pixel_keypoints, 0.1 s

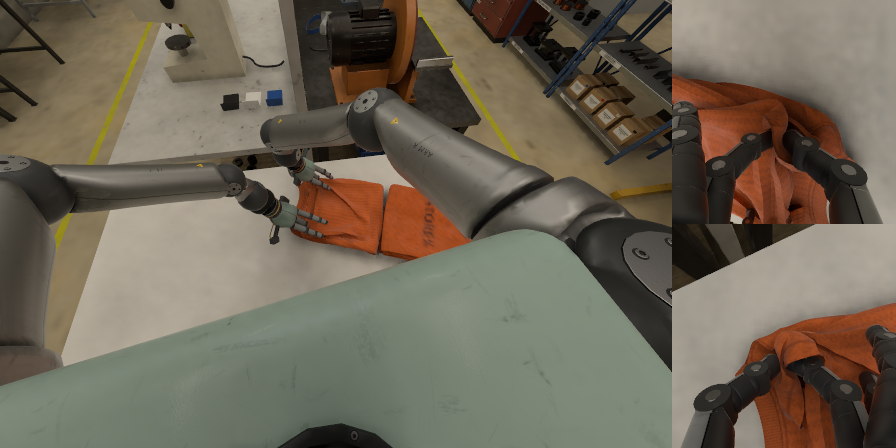R -100 -170 860, 17 13 98, 97 17 -19, 0, tips 0 -11 145, 23 78 145, 0 7 147, -23 78 145. L -121 11 771, 40 36 85, -90 -5 44, 0, tips 0 7 146, 23 -83 144, 0 -11 148, -23 -89 140. Base. Camera 739, 0 -44 -90

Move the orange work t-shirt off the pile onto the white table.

R462415501472432500474432502t500513494i500501500m500479489r500500500 L444483498462503500467504500t500485493i500495496m500522489r500500500 B500500500
